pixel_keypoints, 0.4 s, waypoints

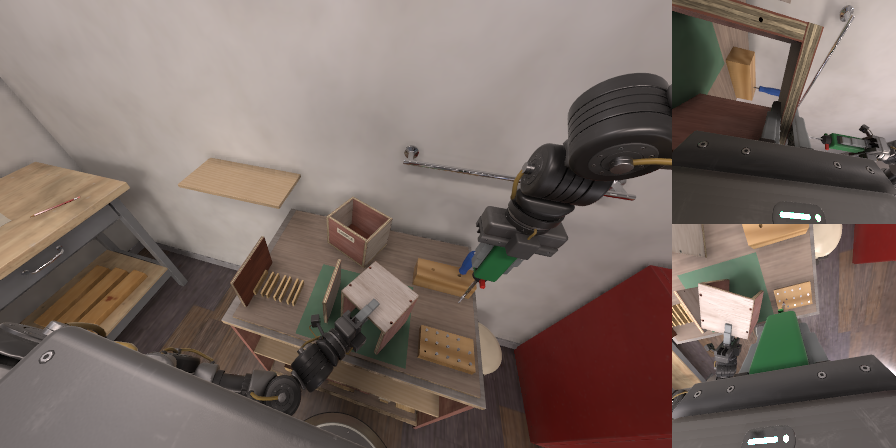R 302 77 480, 0 68 73, 96 21 -20, 42. L 99 217 651, 73 -50 46, -1 -68 -73, 11. Base. Camera 806, 0 -69 -72

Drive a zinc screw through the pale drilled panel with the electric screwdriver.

R688493500639552498667561502 L504669501537618507536623495 B500500500
